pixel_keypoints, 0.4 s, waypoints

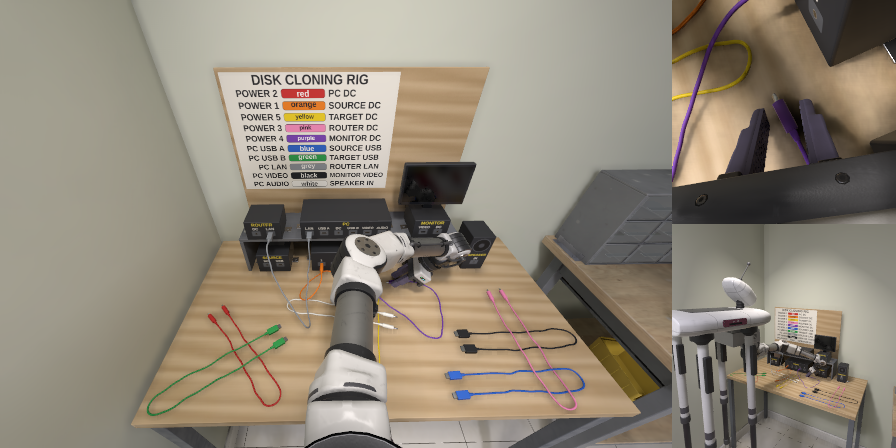R 198 183 833, -61 54 58, 20 -60 78, 30. Base. Camera 677, 0 -79 -61

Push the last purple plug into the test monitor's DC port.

R587559505558586520558579492
